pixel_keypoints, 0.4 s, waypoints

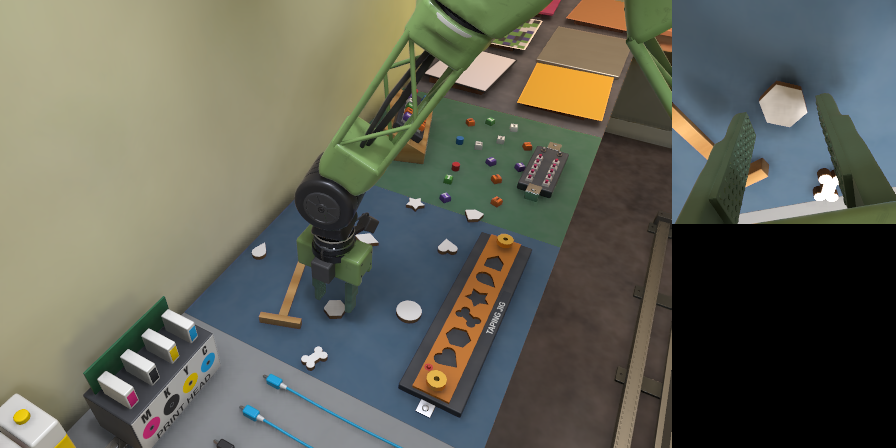R -1 131 942, 1 74 67, 87 32 -38, 47. Base. Camera 753, -1 -74 -67

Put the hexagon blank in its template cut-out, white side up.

R497552516481614514516636515 B500500500
